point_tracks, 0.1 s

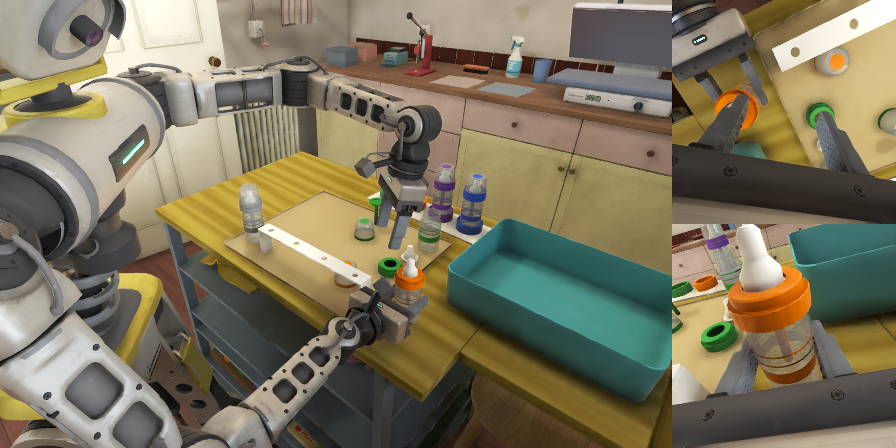R 143 140 810, 67 -23 70, 73 35 -59, 50. L 100 14 786, -17 86 49, -19 -51 84, 68. Base. Camera 603, -2 -85 -53
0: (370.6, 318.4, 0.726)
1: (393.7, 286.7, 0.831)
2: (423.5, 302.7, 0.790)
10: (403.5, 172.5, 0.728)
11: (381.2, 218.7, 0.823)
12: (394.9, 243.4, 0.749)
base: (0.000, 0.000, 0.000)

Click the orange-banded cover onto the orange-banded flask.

0: (370.8, 318.5, 0.726)
1: (395.9, 288.0, 0.829)
2: (421.6, 301.9, 0.793)
10: (394.6, 184.2, 0.778)
11: (366.6, 227.1, 0.865)
12: (383.3, 250.5, 0.793)
